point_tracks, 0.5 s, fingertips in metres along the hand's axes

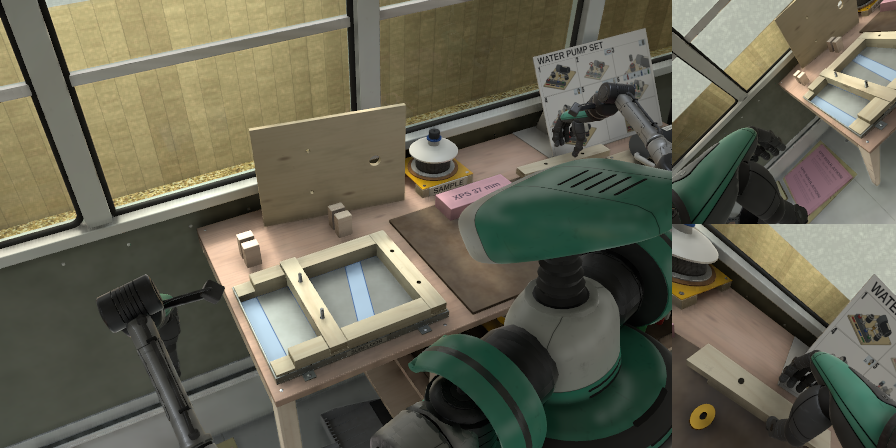R 624 -208 1648, 5 80 60, -39 -54 75, 49, tips 15 15 124, 21 79 126, 4 79 125, -13 79 121, -27 81 109. L -257 198 966, 7 81 58, 26 54 -80, 80, tips 15 1 125, 21 -94 125, 4 -94 126, -13 -95 121, -28 -95 107. Base. Camera 950, -6 -79 -60
0: (574.4, 105.3, 1.576)
1: (574.8, 151.6, 1.623)
2: (557.6, 140.4, 1.674)
3 thumb: (0.015, 0.015, 0.124)
4 index: (0.021, 0.079, 0.126)
5 middle: (0.004, 0.079, 0.125)
6 ring: (-0.013, 0.079, 0.121)
7 little: (-0.027, 0.081, 0.109)
10: (154.2, 291.5, 0.897)
11: (173.8, 371.7, 0.926)
12: (171.1, 326.8, 1.006)
13 thumb: (0.015, 0.001, 0.125)
14 index: (0.021, -0.094, 0.125)
15 middle: (0.004, -0.094, 0.126)
16 ring: (-0.013, -0.095, 0.121)
17 little: (-0.028, -0.095, 0.107)
base: (0.000, 0.000, 0.000)

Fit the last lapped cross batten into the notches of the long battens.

0: (573.2, 108.5, 1.582)
1: (573.7, 154.6, 1.629)
2: (556.5, 143.3, 1.680)
5 middle: (0.004, 0.078, 0.125)
7 little: (-0.028, 0.081, 0.109)
10: (154.2, 291.5, 0.897)
11: (173.8, 371.8, 0.926)
12: (171.1, 326.8, 1.006)
13 thumb: (0.015, 0.002, 0.124)
17 little: (-0.027, -0.095, 0.107)
